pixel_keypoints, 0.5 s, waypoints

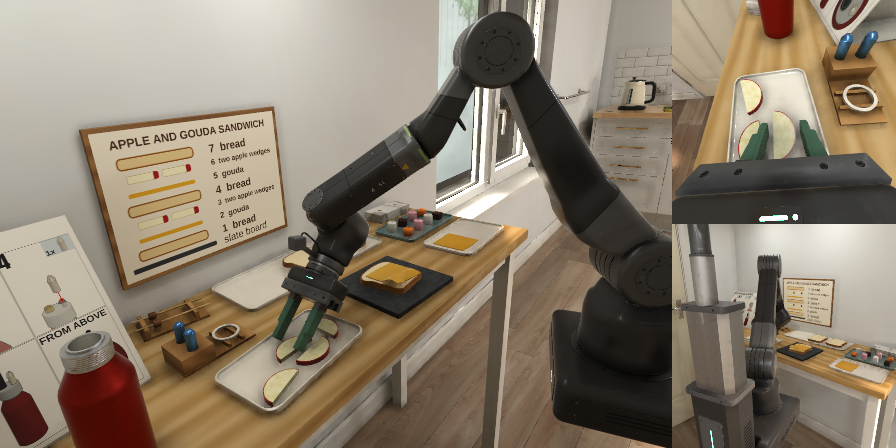R -80 198 707, -43 86 -28, -76 -17 63, 44. Base. Camera 1294, -7 -94 -34

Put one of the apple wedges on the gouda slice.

R484579501463678509444664495 B500500500
